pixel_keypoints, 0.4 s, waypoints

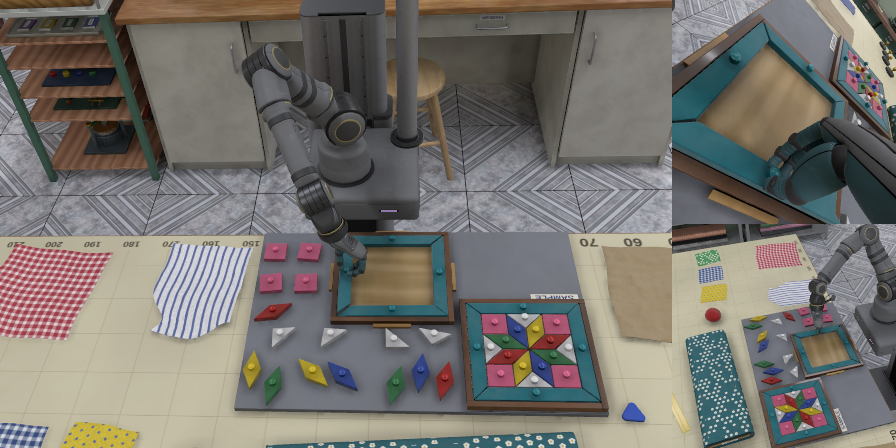R 25 99 1625, -19 66 73, 93 35 -8, 7, tips 12 28 105, 20 48 106, 5 47 105. Base. Camera 1270, -7 -70 -71

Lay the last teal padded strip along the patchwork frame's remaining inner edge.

R509514503505566504514569503t501505498i500498499m500498499 B500500500
